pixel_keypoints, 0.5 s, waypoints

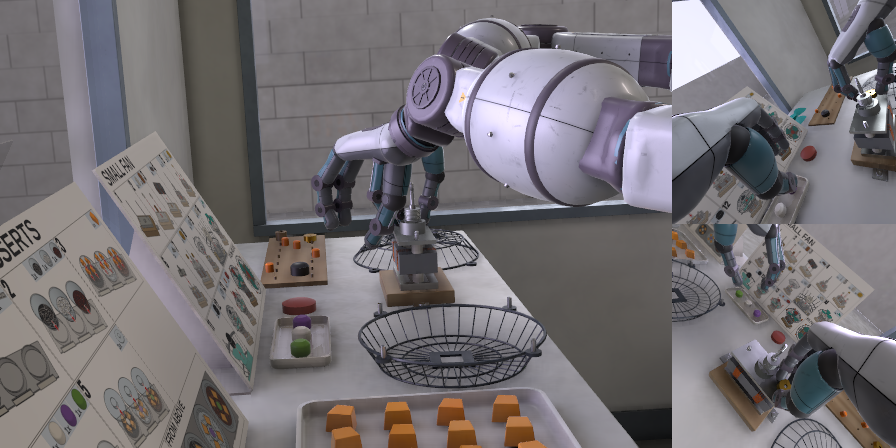R 116 -15 1406, 5 98 20, -92 13 -38, 15, tips 22 39 153, 30 73 154, 6 75 154. L 28 0 1190, -19 88 43, 68 44 -59, 40, tips 22 -28 153, 30 -88 154, 6 -88 154. Base. Camera 386, -5 -98 -20

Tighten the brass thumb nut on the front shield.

R571371500579484499567486503t503528490i499481493m501488495 L539374500535513501505485499t500500500i500501500m500501500 B500500500
